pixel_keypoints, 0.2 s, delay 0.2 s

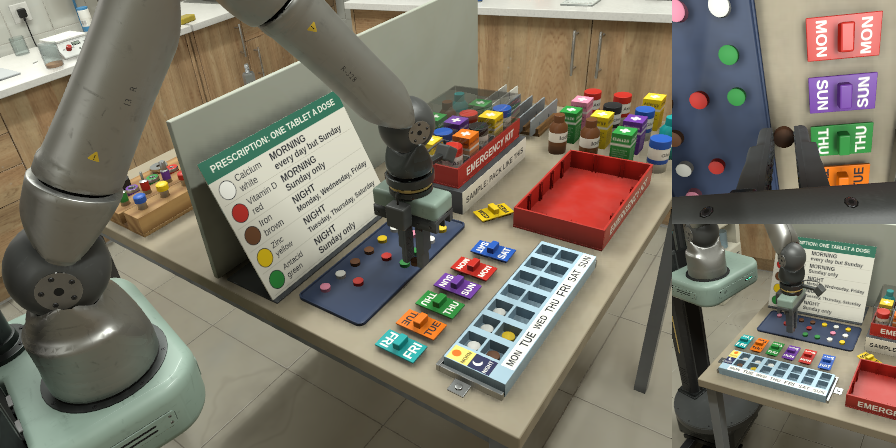R 125 51 896, 13 84 53, 76 26 -60, 17. Camera 1412, -13 -84 -53

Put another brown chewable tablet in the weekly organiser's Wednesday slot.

R632469420623568426643579427
